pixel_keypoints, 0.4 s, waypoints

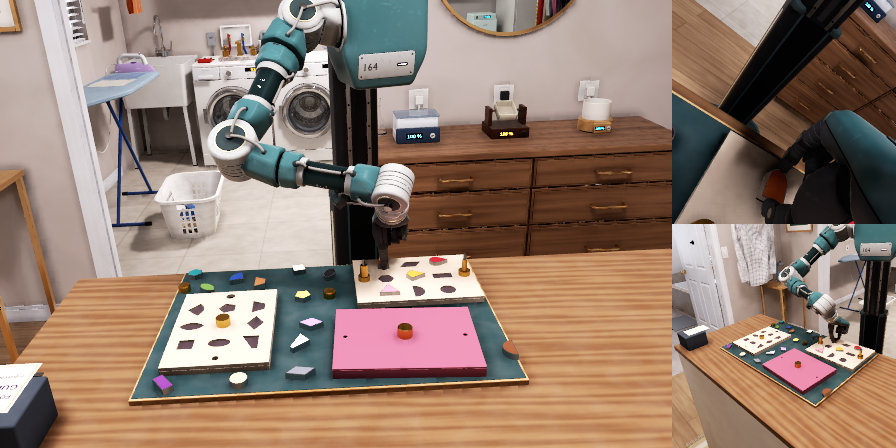R 100 73 1275, 4 92 39, 2 -39 92, 16, tips 15 25 124, 15 66 126, 6 45 62, -10 42 56, -22 42 51. Base. Camera 1495, -4 -92 -39

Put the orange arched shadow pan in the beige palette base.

R545473500546554505545547494t501509498i501492498m500500500r500499500l500500500 B500500500
